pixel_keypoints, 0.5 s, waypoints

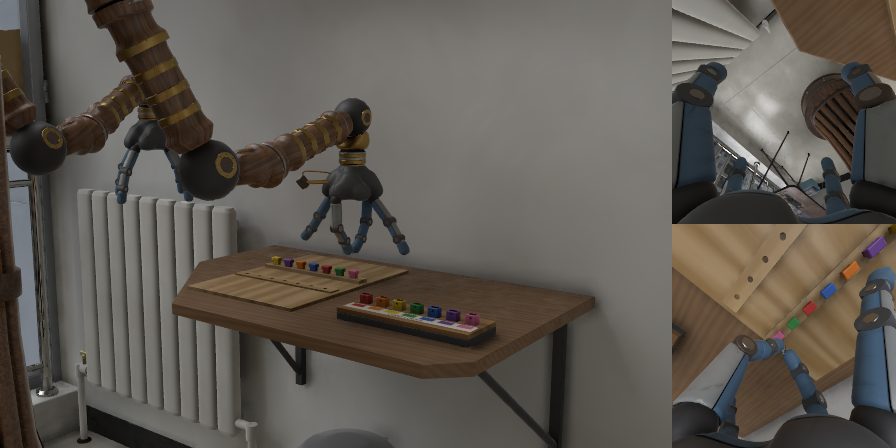R 36 48 1777, 0 98 17, 62 -14 77, 5, tips 0 -13 178, 135 0 167, 0 12 178, -137 0 165. L -454 -79 2001, 0 99 17, 88 8 -47, 195, tips 0 110 179, 110 0 179, 0 -110 179, -110 0 179. Camera 432, 0 -99 -17

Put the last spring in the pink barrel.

R564469393562560395566557393t500501500i506500495m500498499r500500500 L316379500
